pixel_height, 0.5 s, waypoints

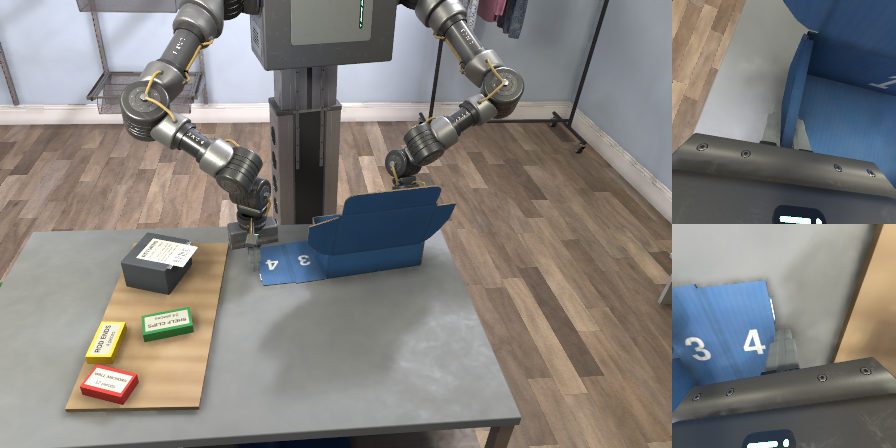R -168 864 1049, 0 100 -2, -94 0 -34, 0. L 224 854 1145, 13 88 -47, -96 0 -26, 9. Base. Camera 876, 2 57 82, 100 -4 0

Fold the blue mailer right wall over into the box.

R256262016476513480500 L409244016498499499499 B500500500
